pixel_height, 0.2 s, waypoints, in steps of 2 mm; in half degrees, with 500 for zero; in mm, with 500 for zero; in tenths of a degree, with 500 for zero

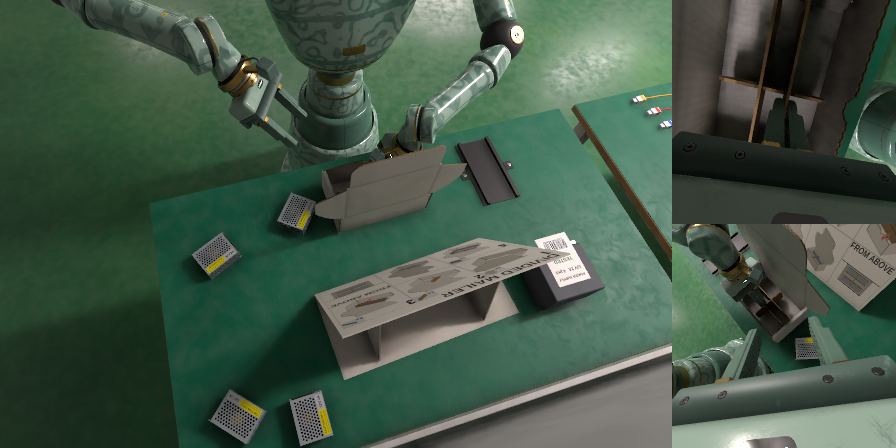R -61 641 503, 65 74 -17, -23 -2 -97, 57. L 133 897 541, -31 95 -11, -31 0 95, 2. Base. Camera 1737, 2 90 43, 100 -3 0

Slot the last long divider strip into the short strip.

R290136535499502496513 L380183418500500500501
